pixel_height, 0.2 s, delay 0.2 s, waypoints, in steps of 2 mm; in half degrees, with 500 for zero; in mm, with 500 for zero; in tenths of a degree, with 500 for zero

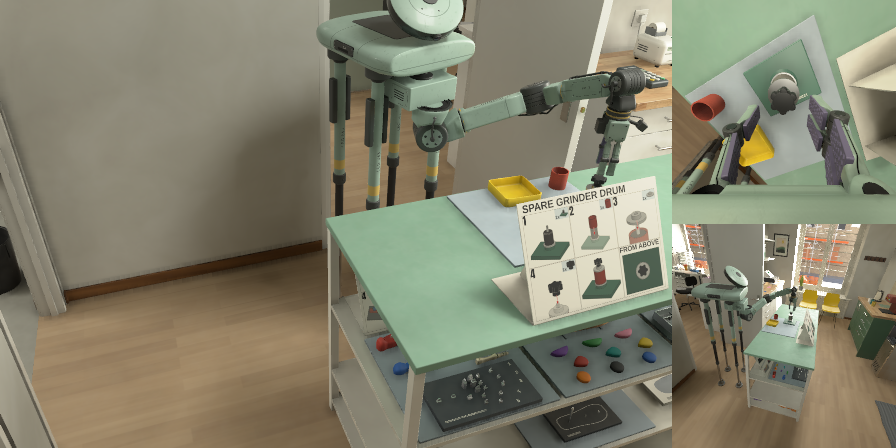R 779 806 1528, -1 100 0, -15 0 -99, 62. Base. Camera 1891, 0 55 83, 100 0 0

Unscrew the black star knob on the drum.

R603163542499502499500 B500500500
